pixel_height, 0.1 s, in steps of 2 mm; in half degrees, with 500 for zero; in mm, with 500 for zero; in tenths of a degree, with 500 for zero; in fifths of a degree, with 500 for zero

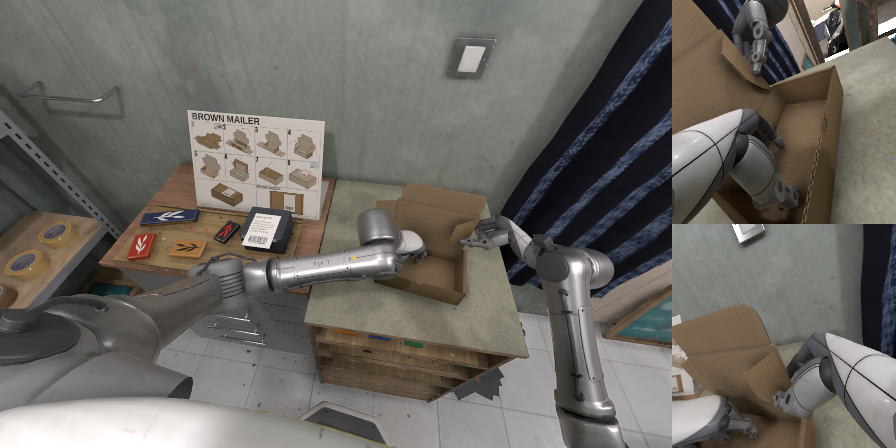R 326 552 421, -76 60 25, 31 0 95, 1, tips 17 38 133, 17 63 134, 7 47 74, -11 44 66. L 190 654 396, 0 100 0, -90 1 -43, 40, tips 13 -13 133, 16 -91 135, 7 -47 80, -11 -43 71. Base. Head 15 50. Camera 1540, 0 77 64, 100 0 0

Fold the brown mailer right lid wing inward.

R463235494500500500499t500503500i500497500m500499500r500500499 L402268436498500503502t500498500i500494500m500500500r500500500 B500500500
